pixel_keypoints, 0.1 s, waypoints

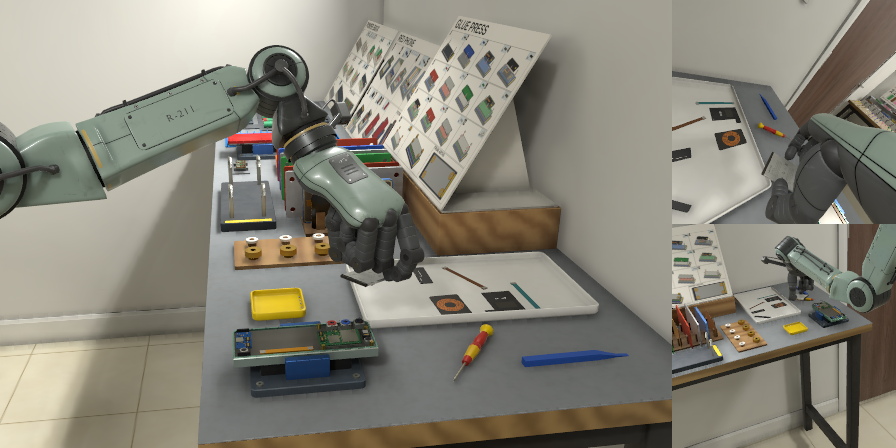R 44 64 839, 6 92 39, 72 23 -65, 21, tips 23 28 129, 23 83 131, 8 54 76, -13 52 67. Base. Camera 425, 0 -94 -35

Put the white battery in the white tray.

R581412556571540546591543567t500504499i501495498m500500500r500500500 B500500500
